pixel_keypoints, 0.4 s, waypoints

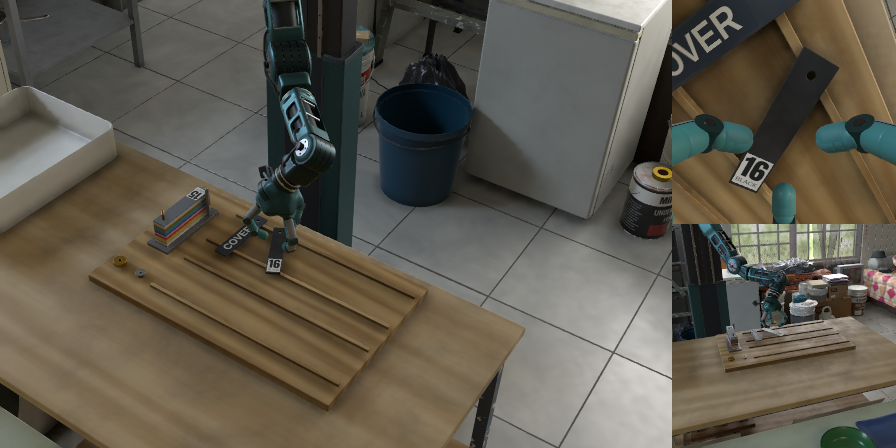R -120 33 1942, -3 77 63, 100 8 -5, 51, tips 0 -34 138, 30 17 138, -29 17 138. Base. Camera 1326, 3 -77 -64

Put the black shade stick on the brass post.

R440472512426537512462538510t500500499i501500500m500500500 B500500500
